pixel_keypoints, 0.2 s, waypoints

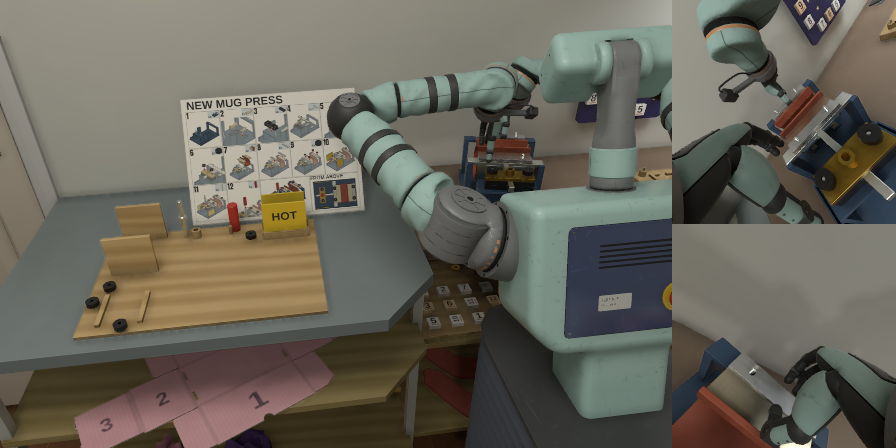R 433 -228 1384, -5 90 43, 21 -41 89, 19, tips 13 17 90, 14 61 92, 5 36 62. L 341 -170 1190, 3 84 54, -16 54 -83, 81, tips 13 9 103, 17 -88 105, 4 -83 106. Base. Camera 688, -3 -84 -54

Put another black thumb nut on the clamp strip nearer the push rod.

R671300500663373498662365503t501500500i499500500m500500499 L656310500t499501500i500498500m500494499 B500500500
